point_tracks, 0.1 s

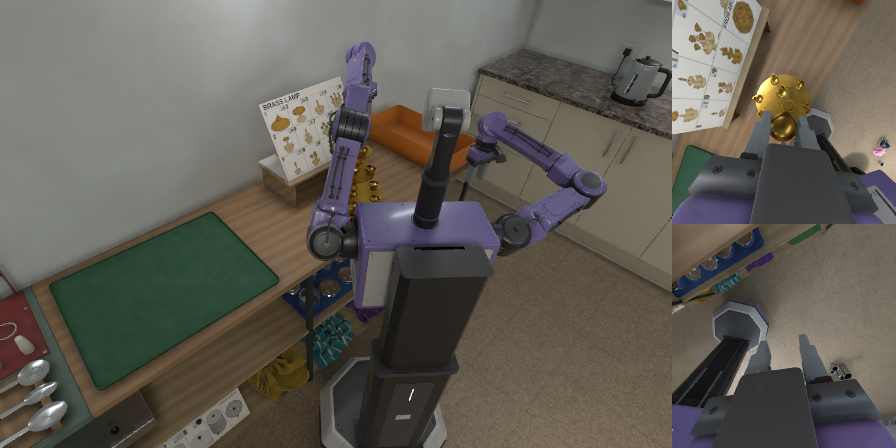R 496 -167 1421, -4 75 66, 88 -29 38, 42. L 89 -382 1376, 6 61 79, 86 37 -35, 36. Base. Camera 1832, 4 -74 -67
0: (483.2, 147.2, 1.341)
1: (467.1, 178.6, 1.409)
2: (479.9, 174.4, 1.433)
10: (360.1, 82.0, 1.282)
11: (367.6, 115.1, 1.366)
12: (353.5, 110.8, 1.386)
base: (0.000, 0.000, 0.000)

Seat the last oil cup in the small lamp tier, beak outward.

0: (483.1, 147.2, 1.341)
1: (466.9, 178.6, 1.408)
2: (479.8, 174.3, 1.432)
10: (363.6, 96.6, 1.317)
11: (366.6, 126.6, 1.408)
12: (361.7, 124.9, 1.415)
